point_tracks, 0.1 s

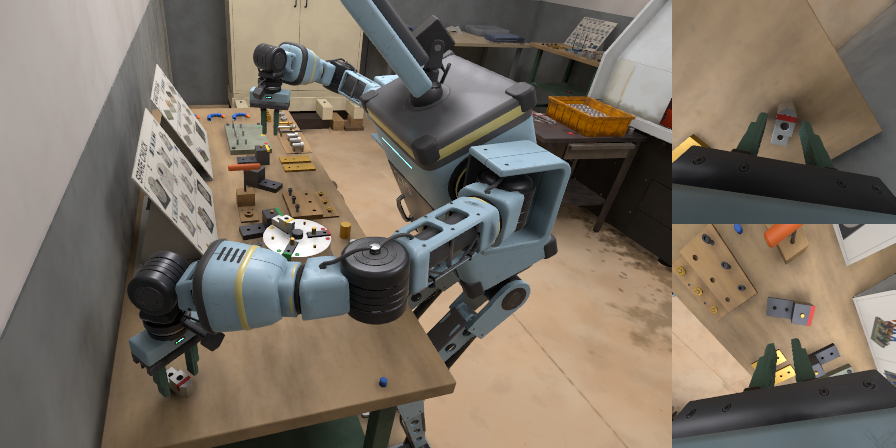R -199 -282 1328, -8 84 53, -100 -8 -2, 22. L -267 261 748, -7 85 53, -59 39 -70, 46. Base. Camera 661, 8 -85 -53
0: (269.1, 89.4, 1.265)
1: (276.1, 129.9, 1.329)
2: (262.2, 128.7, 1.328)
10: (168.1, 325.4, 0.684)
11: (160.6, 389.3, 0.724)
12: (193.5, 364.6, 0.771)
base: (0.000, 0.000, 0.000)

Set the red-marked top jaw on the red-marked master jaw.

0: (269.0, 89.4, 1.264)
1: (276.0, 130.0, 1.329)
2: (262.1, 128.8, 1.328)
10: (168.2, 325.7, 0.685)
11: (167.4, 384.4, 0.734)
12: (187.3, 369.4, 0.762)
